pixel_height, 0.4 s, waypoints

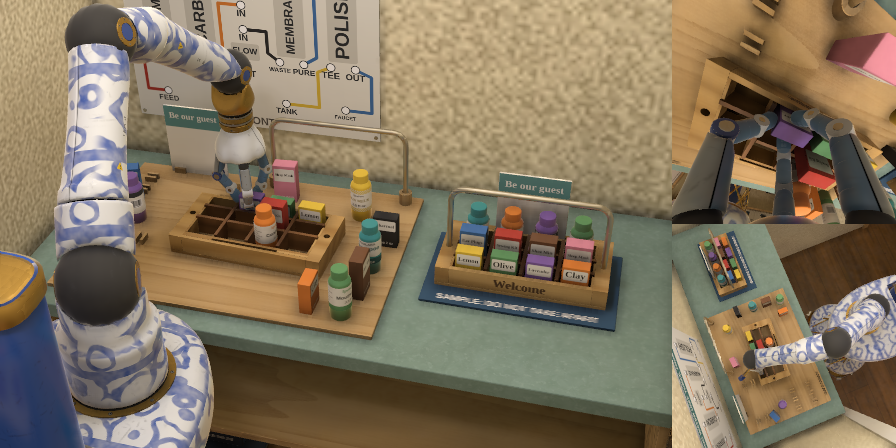R -196 1018 1508, 3 100 -1, 95 -3 -32, 19, tips 0 -17 145, 16 8 146, -16 9 146. Base. Camera 1091, -2 58 81, 100 3 0

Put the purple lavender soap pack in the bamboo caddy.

R246196072500500500505t500497500i502502501m498502500
